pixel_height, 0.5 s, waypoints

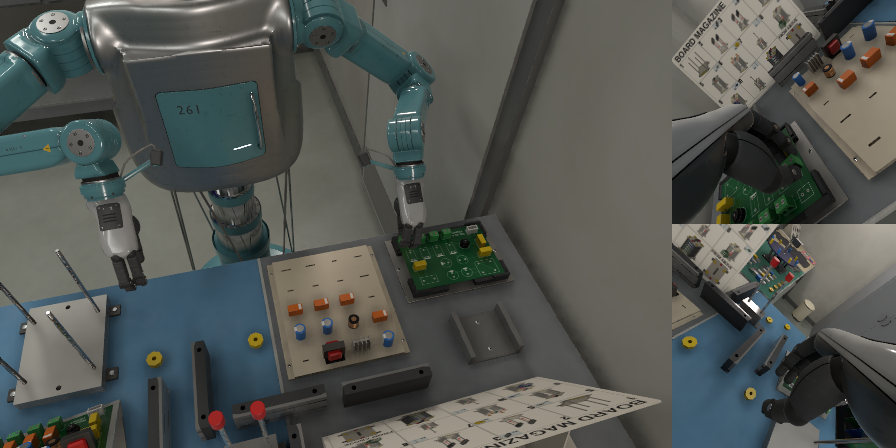R -327 695 493, 0 100 0, 24 0 -97, 34, tips 15 23 124, 21 71 125, 4 71 125. L 155 831 675, 0 100 0, -24 0 97, 9, tips 16 -35 124, 24 -60 125, 6 -59 126. Base. Camera 892, 1 76 65, 100 -1 0

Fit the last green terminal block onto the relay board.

R138267198500500500500t501500500m500500500 L408235041501500500491t501488496i499505498m500506497
